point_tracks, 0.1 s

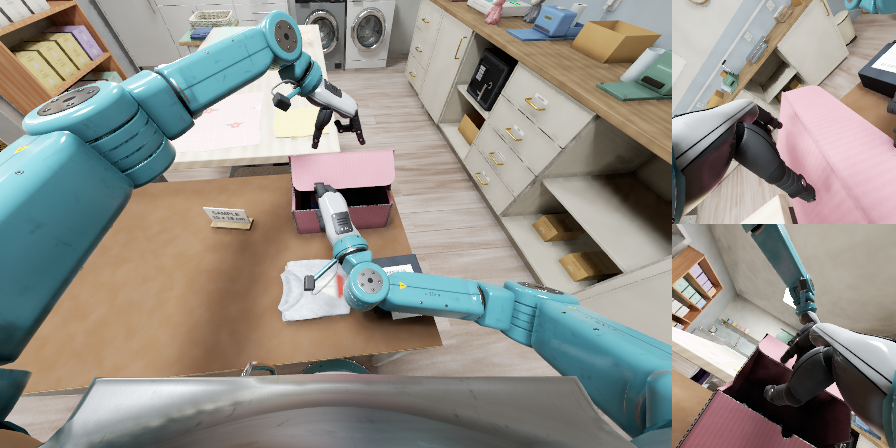R -39 -51 505, -35 -32 88, -5 -93 -36, 28, tips 15 17 124, 15 76 125, 6 44 75. L 9 -195 534, 2 52 85, -99 10 -5, 70, tips 15 12 123, 15 -102 125, 6 -44 74. Base. Head 0 54. Camera 1364, 0 -58 -81
0: (336.6, 216.0, 0.399)
1: (318.6, 210.3, 0.513)
2: (316.9, 189.9, 0.496)
3: (0.015, 0.017, 0.124)
4: (0.015, 0.076, 0.125)
5: (0.006, 0.044, 0.075)
10: (338.7, 89.1, 0.431)
11: (319.9, 142.8, 0.532)
12: (357.4, 139.5, 0.536)
13: (0.015, 0.012, 0.123)
14: (0.015, -0.102, 0.125)
15: (0.006, -0.044, 0.074)
base: (0.000, 0.000, 0.000)
head: (-0.001, 0.949)

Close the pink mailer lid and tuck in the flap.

0: (340.0, 215.2, 0.395)
1: (322.1, 209.6, 0.510)
2: (320.5, 188.8, 0.492)
4: (0.015, 0.075, 0.125)
10: (338.7, 91.3, 0.437)
11: (320.0, 143.8, 0.537)
12: (357.2, 140.5, 0.542)
13: (0.015, 0.011, 0.123)
14: (0.015, -0.105, 0.123)
